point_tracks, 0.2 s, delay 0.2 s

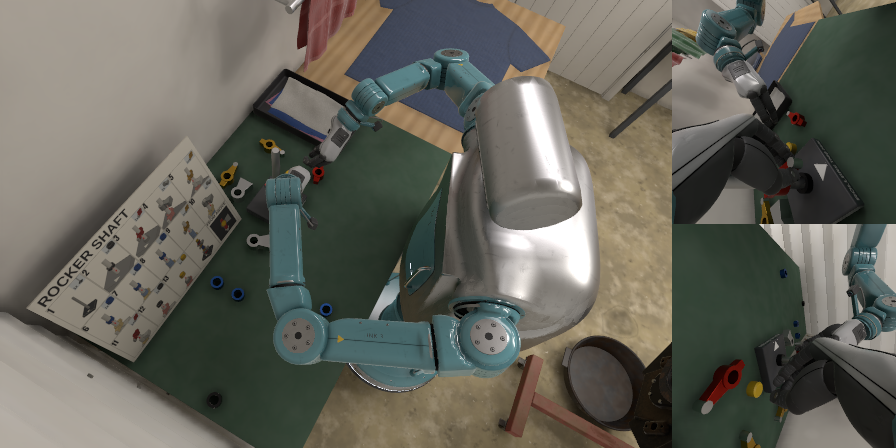R -65 -178 1103, -65 16 74, -30 85 -44, 5, tips 15 37 124, 21 57 125, 5 57 125. L -117 -76 1043, -35 31 88, -39 81 -44, 9, tips 15 -33 124, 21 -55 125, 4 -60 125. Base. Camera 1012, 11 -43 -90
0: (340.2, 142.8, 1.014)
1: (312.2, 152.9, 1.108)
2: (309.2, 160.2, 1.097)
3: (0.015, 0.037, 0.124)
4: (0.021, 0.057, 0.125)
5: (0.005, 0.057, 0.125)
10: (301.9, 173.5, 0.936)
11: (286.1, 197.6, 1.036)
12: (291.2, 188.7, 1.049)
13: (0.015, -0.033, 0.124)
14: (0.021, -0.055, 0.125)
15: (0.004, -0.060, 0.125)
base: (0.000, 0.000, 0.000)

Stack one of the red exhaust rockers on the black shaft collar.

0: (340.2, 142.8, 1.014)
1: (312.2, 153.0, 1.108)
2: (309.3, 160.1, 1.097)
10: (301.3, 180.4, 0.960)
11: (286.8, 201.7, 1.063)
12: (290.4, 195.7, 1.071)
13: (0.018, -0.057, 0.114)
14: (0.020, -0.039, 0.118)
15: (0.004, -0.052, 0.121)
